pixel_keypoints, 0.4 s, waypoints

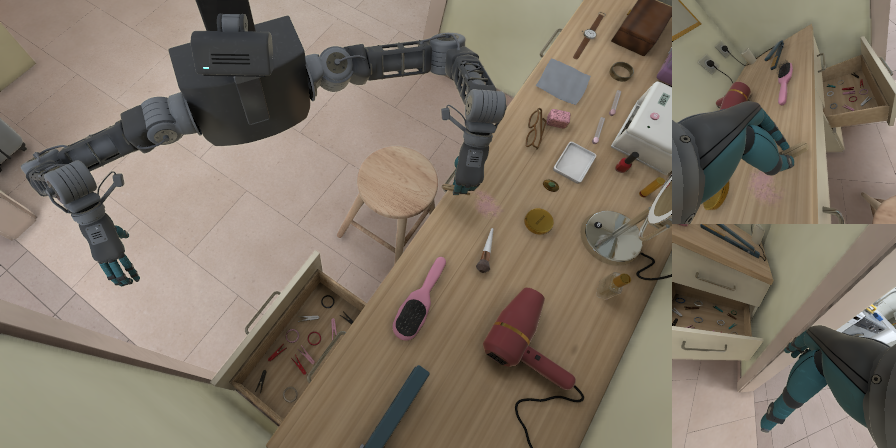R -492 77 1054, 2 40 92, 34 86 -38, 96, tips 15 -12 123, 21 106 124, 4 106 125, -13 107 122. L 310 -95 1139, 2 39 92, 14 -91 39, 2, tips 15 -35 124, 17 -59 126, 7 -45 64, -10 -42 56. Base. Camera 1489, -2 -40 -92

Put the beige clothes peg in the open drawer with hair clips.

R269519500 L591432497583463496583470499t503485495i501515495m500500500r500500500 B500500500
